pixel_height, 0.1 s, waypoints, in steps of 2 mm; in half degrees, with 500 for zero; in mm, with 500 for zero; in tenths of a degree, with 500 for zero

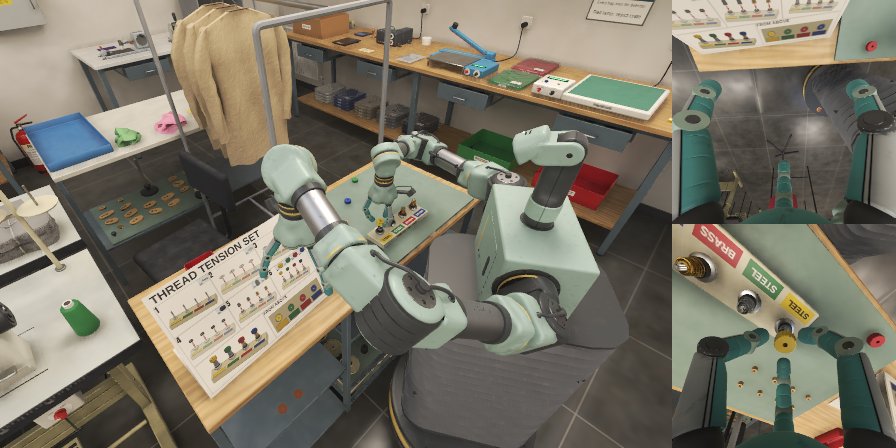R 134 761 894, 0 100 0, -60 0 -80, 39, tips 0 -28 146, 24 13 147, -24 13 146. L -83 540 486, 0 100 0, 33 0 94, 142, tips 0 82 147, 71 -41 147, -71 -41 147. Base. Camera 1664, -2 66 75, 100 3 0

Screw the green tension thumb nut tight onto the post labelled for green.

R375203462500430500501t500499500i500500500m499500500 L302265563500500500500 B500500500
